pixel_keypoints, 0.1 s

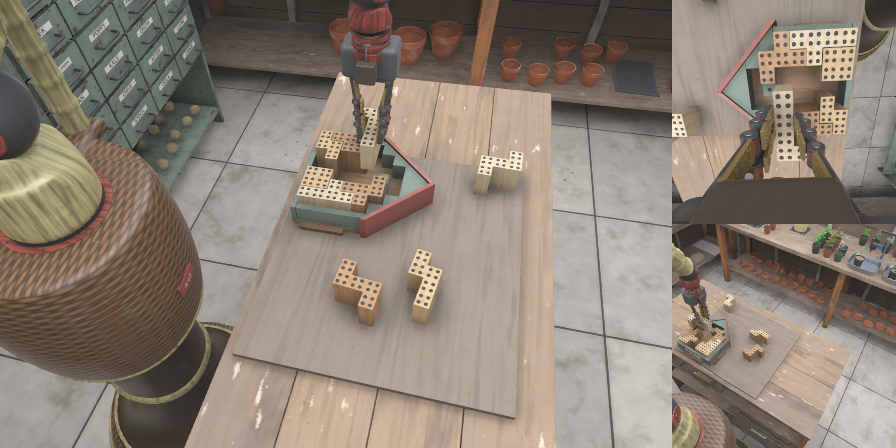R 67 -181 926, 6 62 78, -97 -16 20, 25. Base. Camera 1646, -6 -62 -78

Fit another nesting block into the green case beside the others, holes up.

R534276505540358507529355501 B500500500
